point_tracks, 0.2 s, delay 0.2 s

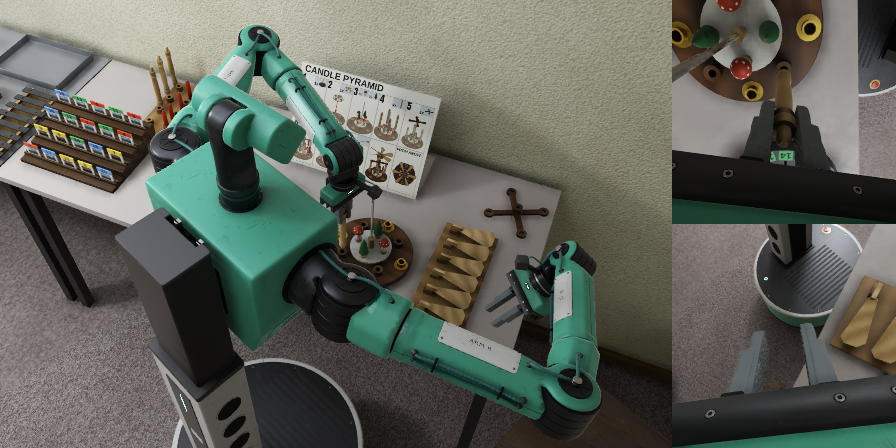R 351 201 1497, -67 58 47, -21 -75 63, 30. L 17 -21 1691, 0 64 77, -71 54 -45, 18. Base. Camera 1473, -1 -64 -77
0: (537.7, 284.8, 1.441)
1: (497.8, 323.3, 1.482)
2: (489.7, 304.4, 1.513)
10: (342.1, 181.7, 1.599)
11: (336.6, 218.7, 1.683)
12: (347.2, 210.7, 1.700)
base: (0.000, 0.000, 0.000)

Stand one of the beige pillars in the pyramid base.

0: (537.5, 284.7, 1.442)
1: (497.7, 323.2, 1.482)
2: (489.6, 304.4, 1.513)
10: (341.4, 181.7, 1.600)
11: (338.4, 216.8, 1.688)
12: (344.1, 212.5, 1.697)
